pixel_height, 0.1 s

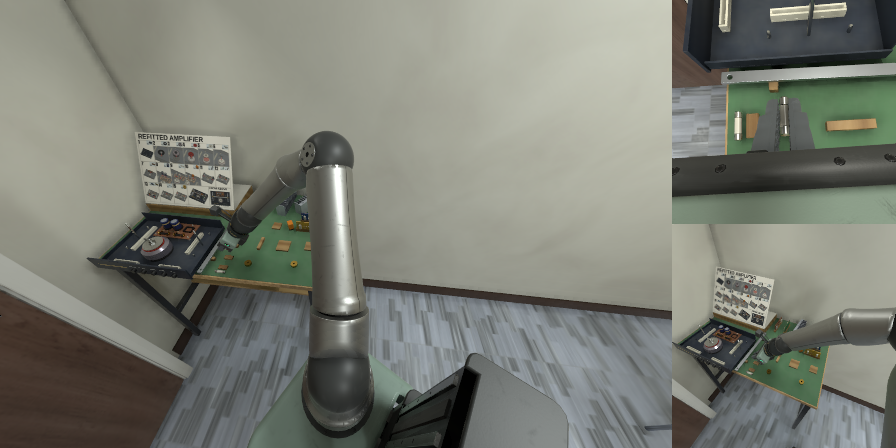R -405 617 518, -67 74 7, 10 1 99, 8. Camera 688, 0 70 71, 100 0 0

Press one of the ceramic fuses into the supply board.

R218239103500500500492
